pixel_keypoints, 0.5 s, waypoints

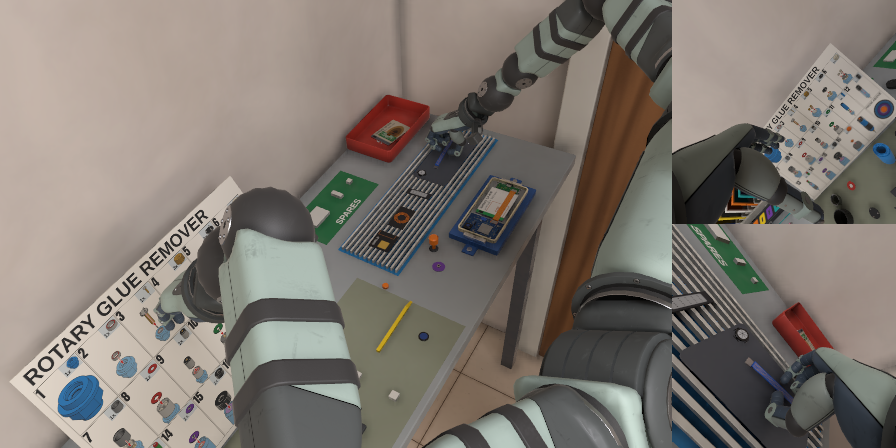R 240 -156 1334, 10 69 72, -83 -34 44, 5, tips 14 26 91, 15 52 92, 6 37 62, -8 34 55. L -135 116 679, 11 70 71, 83 32 -45, 81, tips 13 10 103, 18 -89 104, 3 -89 105, -11 -90 102. Base. Camera 879, -11 -69 -71

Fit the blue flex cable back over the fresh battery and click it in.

R609327501610395502603392500t500503500i500496500m500500500r500500500 L349548500414680500348627500 B499500500
